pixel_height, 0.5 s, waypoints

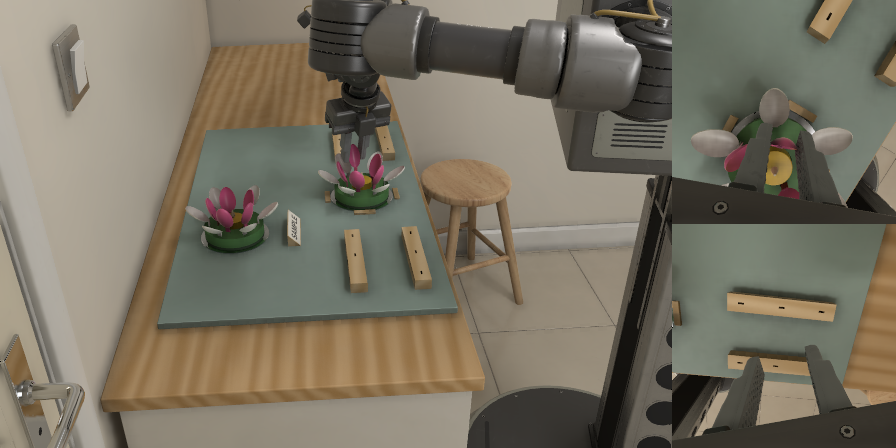R 10 515 1450, 0 100 0, -38 0 93, 38. L 18 591 1250, -10 96 26, 93 0 36, 23. Base. Camera 679, -1 51 86, 100 3 0

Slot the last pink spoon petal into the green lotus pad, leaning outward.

R346078164 L353158074500500500497 B500500500
